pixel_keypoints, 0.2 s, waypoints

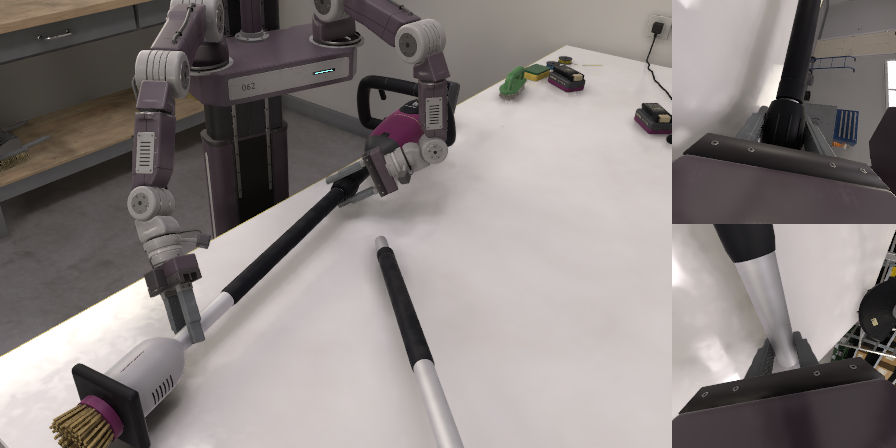R -264 208 1168, 31 94 -14, 68 -33 -66, 33. L 2 -82 1614, -90 40 17, -44 -85 -29, 56. Camera 1704, 1 -84 -54

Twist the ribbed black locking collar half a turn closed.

R336573502351668491356664510 L543424503494434502504467501
